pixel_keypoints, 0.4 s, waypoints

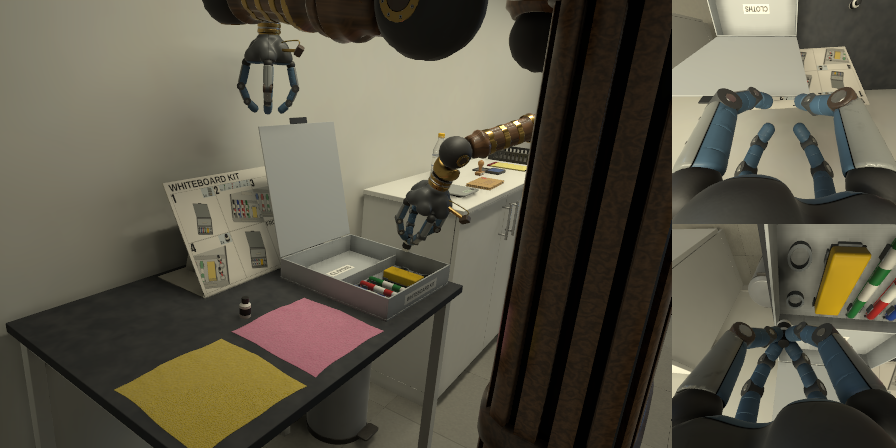R 213 34 1419, -31 76 57, -95 -21 -24, 12, tips 0 -16 178, 16 0 178, 0 16 178, -16 0 178. L -182 -315 1340, -5 95 30, 10 31 -95, 50, tips 0 34 179, 35 0 179, 0 -35 179, -35 0 179. Base. Camera 560, 6 -95 -30

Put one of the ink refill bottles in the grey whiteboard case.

R587491500573541499566539502t500508496i489499494m499491495r509499495 L432253500431325497432322503t500500501i499500500m500500500r500500500 B500500500
